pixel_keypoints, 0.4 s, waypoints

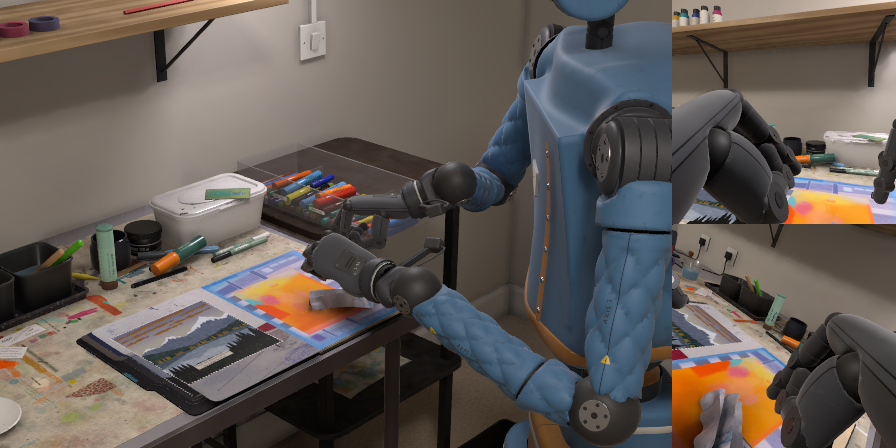R 12 48 1843, -47 86 21, -86 -50 8, 0, tips 23 44 81, 23 47 124, 6 44 75, -13 40 67. L -15 58 1715, -27 18 95, 81 57 12, 0, tips 24 -44 81, 24 -47 124, 6 -44 75, -13 -40 66. Camera 1590, -1 -92 -39

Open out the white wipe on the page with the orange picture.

R540460503t500500500i500499500m500500501r500500500 L520531532505578525495566527t500500499i500500500m500500500r500500501
